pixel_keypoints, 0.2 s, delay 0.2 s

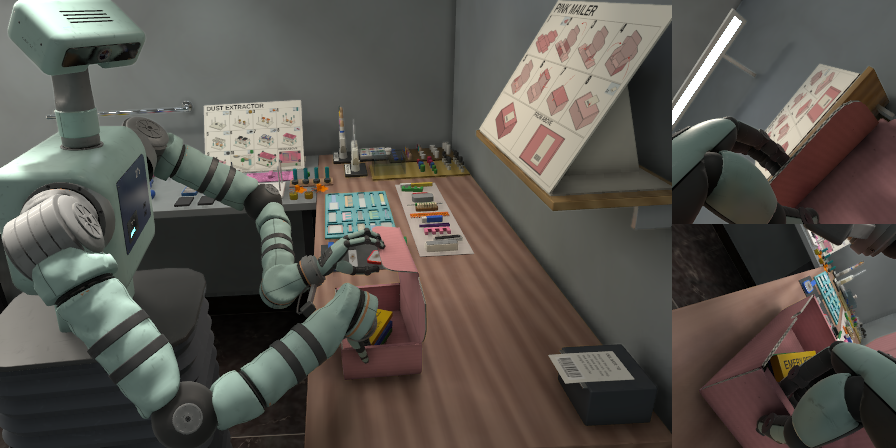R 54 245 1031, 29 84 46, -8 -46 88, 4, tips 14 28 104, 20 44 106, 4 45 105. L 80 65 1064, 98 13 16, -18 91 37, 39, tips 13 -15 104, 17 -66 104, 4 -67 104. Base. Camera 688, -6 -92 -40

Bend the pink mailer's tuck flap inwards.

R511617499529698496527682501t500498500i501502500m500503500 L461493512505550521519518530t500497500i501498501m499504502 B500500500
